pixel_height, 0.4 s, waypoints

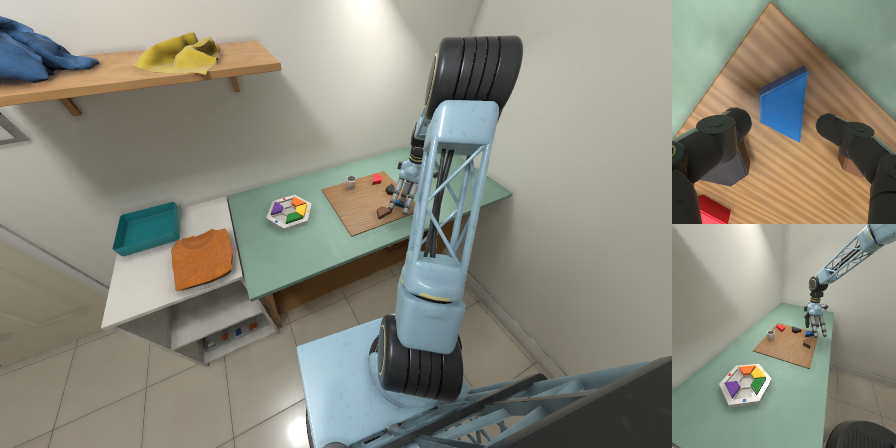R 312 674 759, -2 100 -4, -47 -5 -88, 54, tips 0 -39 176, 30 124 157, 0 37 178, -30 125 157. Camera 742, 0 75 66, 100 0 0

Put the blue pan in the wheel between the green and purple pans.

R403198046500501500498t500501500i500500500m500498500r500500500
